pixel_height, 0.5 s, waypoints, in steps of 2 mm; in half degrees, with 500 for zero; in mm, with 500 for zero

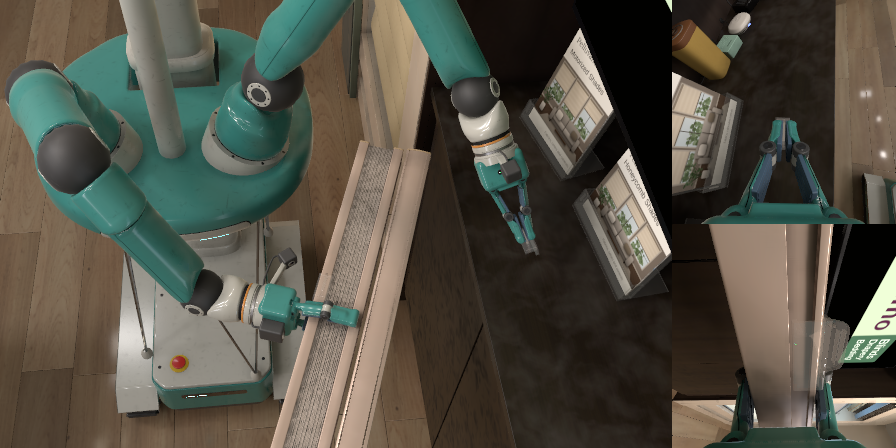R 43 1047 519, 97 1 -23, 1 -100 1, 43. L 323 1007 669, 38 67 -64, -92 33 -21, 3. Camera 2004, 2 83 56, 100 -2 0

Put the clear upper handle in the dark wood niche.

R347324479501500499490 L546242471500498498497
